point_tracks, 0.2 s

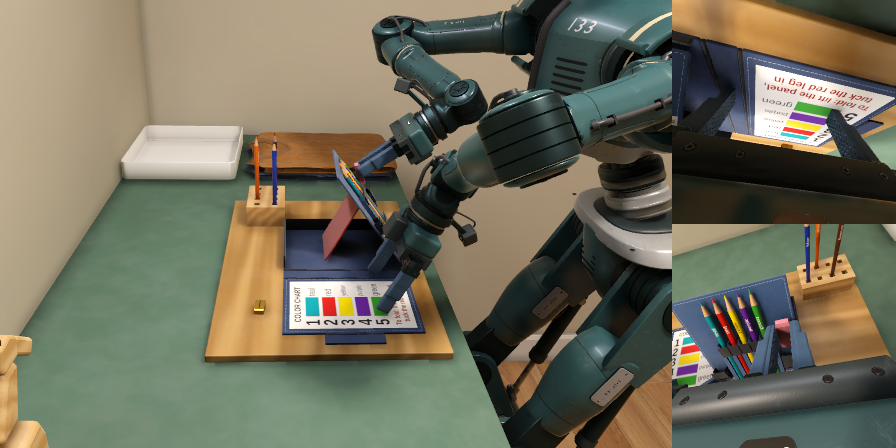R 52 -102 1172, -83 52 19, -6 -42 91, 16. L 71 94 1031, -51 79 33, 6 42 -91, 109. Base. Camera 545, 3 -91 -42
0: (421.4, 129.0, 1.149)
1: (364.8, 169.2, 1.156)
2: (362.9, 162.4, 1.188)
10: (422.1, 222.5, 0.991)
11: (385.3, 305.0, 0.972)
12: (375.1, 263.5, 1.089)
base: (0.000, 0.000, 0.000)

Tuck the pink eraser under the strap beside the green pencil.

0: (421.0, 132.7, 1.150)
1: (364.3, 172.3, 1.160)
2: (362.7, 166.6, 1.186)
10: (421.5, 226.6, 0.992)
11: (385.7, 309.7, 0.973)
12: (375.2, 267.6, 1.091)
